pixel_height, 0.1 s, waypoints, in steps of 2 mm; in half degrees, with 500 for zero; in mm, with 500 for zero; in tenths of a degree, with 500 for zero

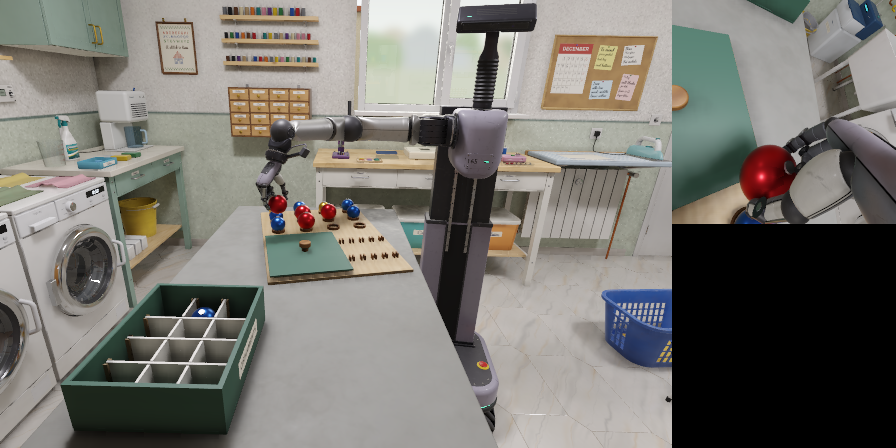R -169 306 1032, 23 96 16, -70 28 -66, 34, tips 12 6 105, 12 69 106, 5 37 58, -8 35 51. Base. Camera 1315, 1 34 94, 100 -2 0

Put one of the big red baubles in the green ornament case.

R275201505500500500486t500504500i500496500m500500500r500500500 B521503500
